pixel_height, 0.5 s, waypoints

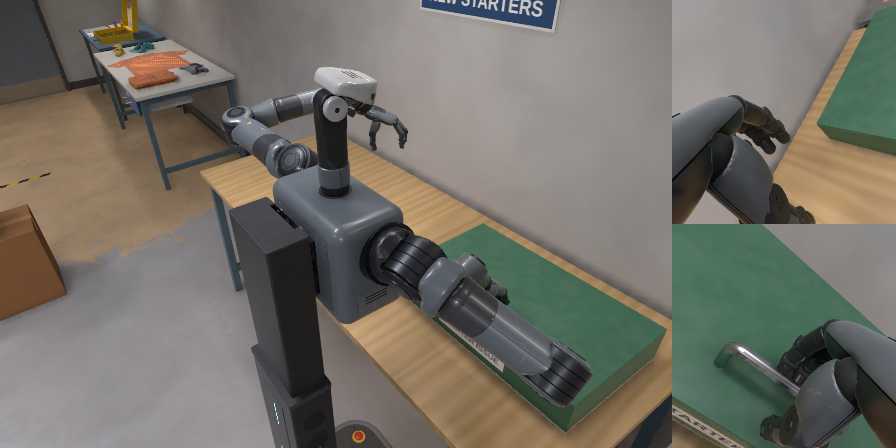R 342 935 927, -3 100 -2, 84 4 54, 40, tips 17 18 123, 26 76 124, 6 73 125, -15 71 121. L 129 652 1405, 9 100 0, -100 9 3, 72, tips 16 -3 124, 28 -91 124, 6 -91 124, -17 -91 121. Base. Camera 1076, -3 56 83, 100 6 0

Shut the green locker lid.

R481308142499500501517t500492501i501507501m500510500r499512500 L387144424500500500499t500500500i500500500m500500500r500500500 B500500500
